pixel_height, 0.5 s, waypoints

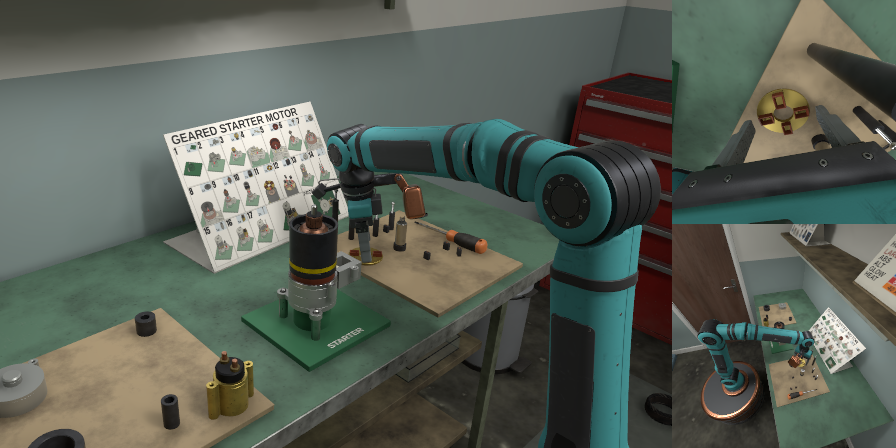R 87 615 1166, 18 98 0, 2 0 100, 85. Base. Camera 654, 2 44 90, 100 -4 0

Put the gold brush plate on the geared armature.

R364248032500500500500 B500500500
